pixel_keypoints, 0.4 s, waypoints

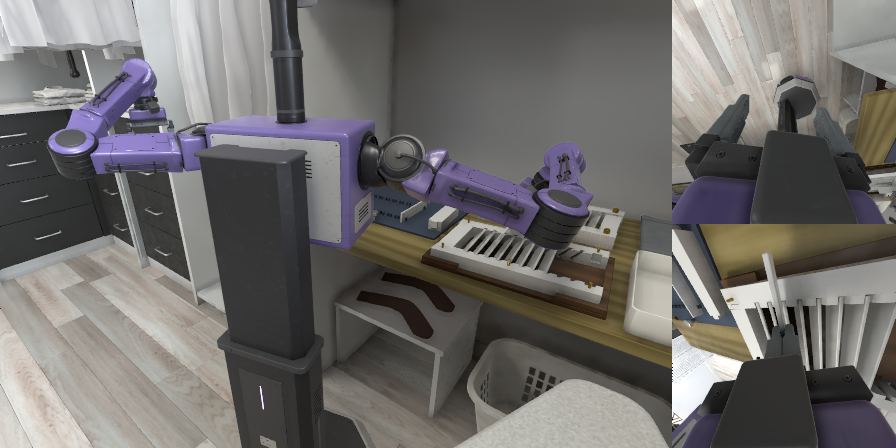R 503 -7 1056, -31 70 64, 72 61 -33, 5. L -549 -224 1131, 2 92 40, 89 -20 42, 94. Base. Camera 528, -2 -92 -40

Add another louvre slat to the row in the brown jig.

R793497341742536359748543363 L311328500
